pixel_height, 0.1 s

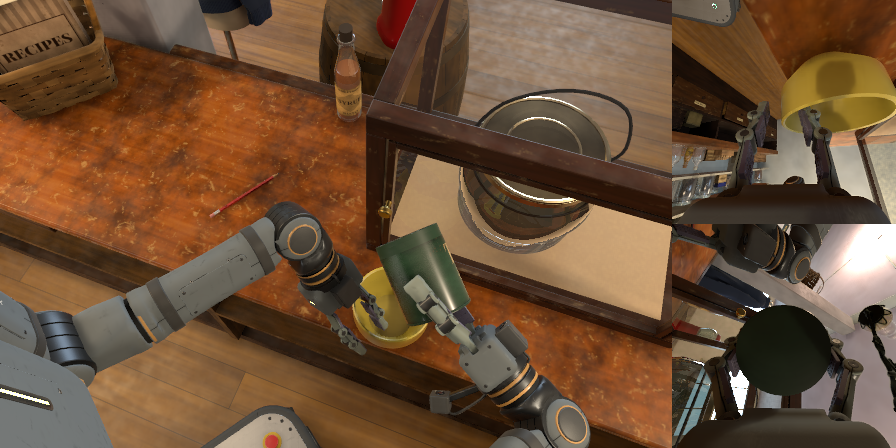R 77 632 235, -63 -22 74, -26 -84 -47, 82. L 6 816 222, 42 82 -37, 67 -1 74, 40. Camera 878, -5 89 45, 100 5 0

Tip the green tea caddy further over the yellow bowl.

R421280246500500500491 L366329062
